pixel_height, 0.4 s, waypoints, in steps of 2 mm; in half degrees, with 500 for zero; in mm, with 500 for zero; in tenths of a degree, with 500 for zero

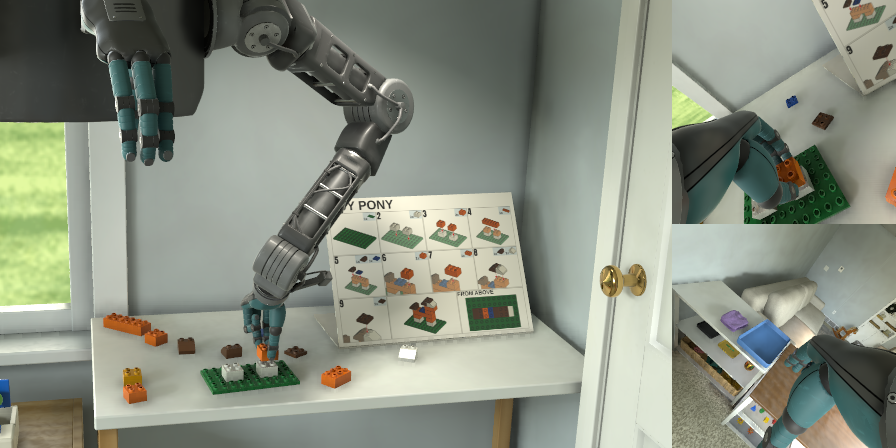R -178 180 958, 0 100 0, 41 0 -91, 96, tips 15 -12 123, 21 106 124, 4 106 125, -13 107 122. L -100 699 1709, 1 100 1, 39 1 -92, 25, tips 15 -24 124, 23 -64 126, 7 -65 125, -10 -42 56. Base. Camera 1535, 1 26 97, 100 -3 0

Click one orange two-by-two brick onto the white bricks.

R143136678 L266349416500500498485t504463485i497520492m499516493r500501500 B500500500
